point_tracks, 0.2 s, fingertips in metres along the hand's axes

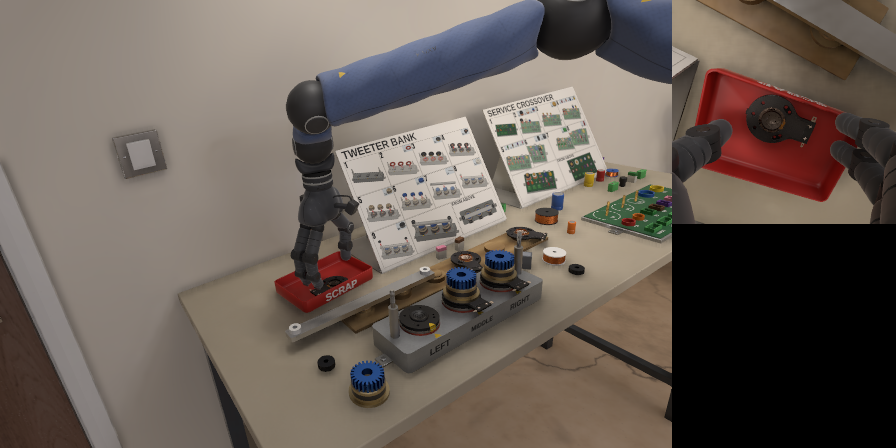R -15 87 947, 11 91 40, -58 38 -72, 100, tips 0 -63 176, 15 60 178, -15 59 178. Base. Camera 1382, -11 -91 -40
0: (321.1, 211.9, 0.899)
1: (343.8, 251.6, 0.990)
2: (310.8, 276.7, 0.904)
3 thumb: (0.000, -0.063, 0.176)
4 index: (0.015, 0.060, 0.178)
5 middle: (-0.015, 0.059, 0.178)
base: (0.000, 0.000, 0.000)

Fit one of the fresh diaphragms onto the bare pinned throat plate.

0: (334.6, 205.1, 0.873)
1: (347.1, 245.5, 0.974)
2: (334.5, 273.3, 0.868)
3 thumb: (0.000, -0.062, 0.176)
4 index: (0.015, 0.061, 0.178)
5 middle: (-0.015, 0.060, 0.178)
